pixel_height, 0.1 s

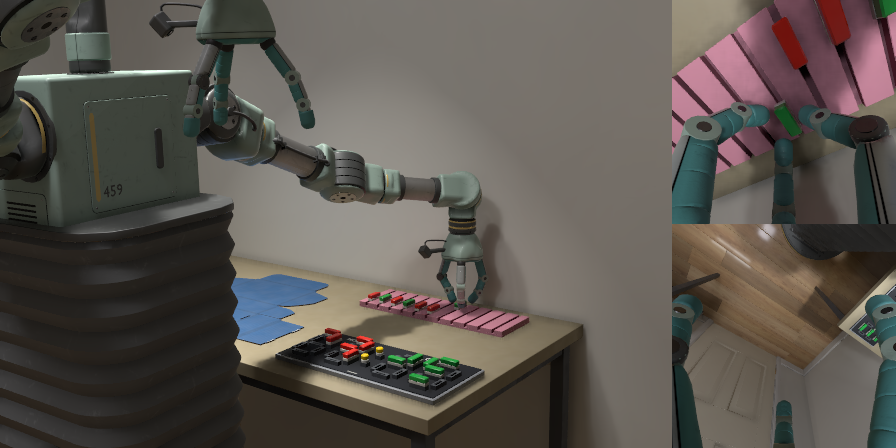R -119 83 1025, 0 100 0, 58 0 81, 142, tips 0 -82 147, 71 41 147, -71 41 147. L 260 553 1785, -1 100 0, -75 0 66, 30, tips 0 23 147, 20 -12 146, -20 -12 146. Base. Camera 590, -1 21 98, 100 3 0

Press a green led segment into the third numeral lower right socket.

R239118507 L461300029500500500499t500500500i500500500m500500500 B500500500
